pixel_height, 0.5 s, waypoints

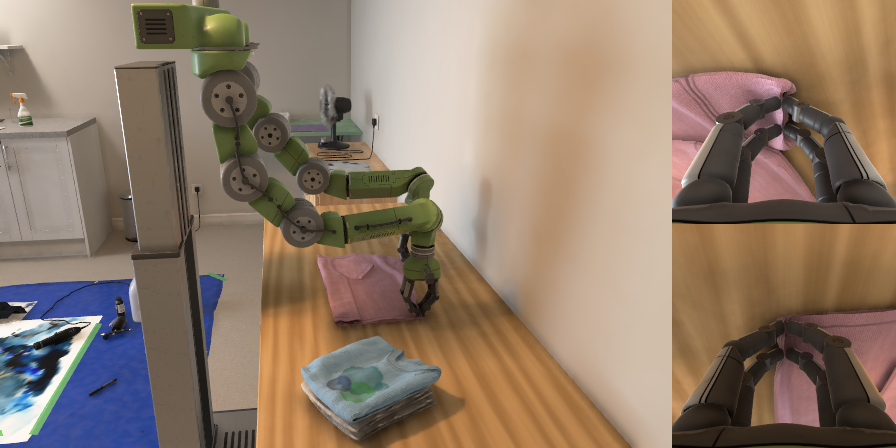R 211 670 1220, -1 100 1, -99 -1 -12, 0, tips 18 -5 147, 18 9 147, -18 8 147, -18 -7 147. L 238 664 1507, 0 100 0, 91 0 -41, 0, tips 19 5 147, 18 -10 147, -18 -9 147, -18 7 148. Base. Camera 688, 0 34 94, 100 1 0

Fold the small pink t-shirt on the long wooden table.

R415300039500501499501t500526483i500464476m500462475r500537475 L407248066500491500500t500473483i500537476m500537475r500463474
